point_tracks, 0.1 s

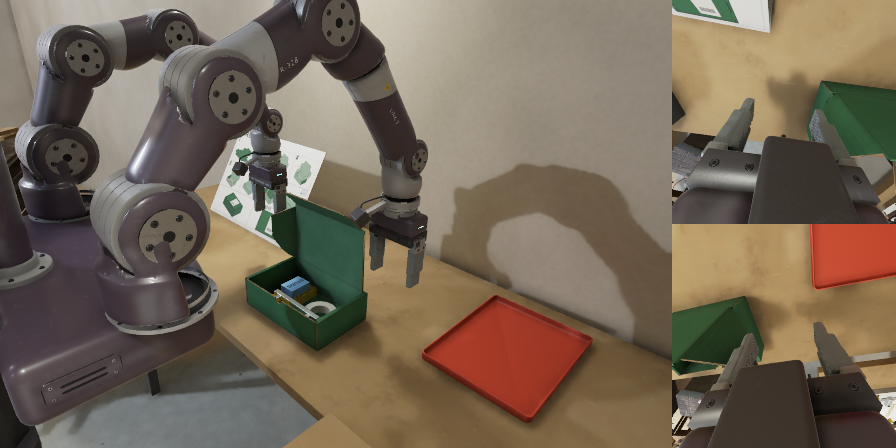R 110 88 830, -2 91 41, 70 31 -64, 75. L -167 -33 1103, -2 91 42, 68 31 -66, 75. Base. Camera 1396, 2 -91 -41
0: (398.0, 211.2, 0.780)
1: (374.1, 260.7, 0.860)
2: (413.7, 279.6, 0.799)
10: (266.3, 163.7, 1.053)
11: (280.0, 215.6, 1.071)
12: (257.8, 204.4, 1.134)
base: (0.000, 0.000, 0.000)

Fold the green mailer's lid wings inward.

0: (397.5, 215.6, 0.787)
1: (374.3, 263.9, 0.869)
2: (412.9, 283.2, 0.807)
10: (265.7, 163.5, 1.051)
11: (279.6, 215.4, 1.071)
12: (257.5, 204.1, 1.133)
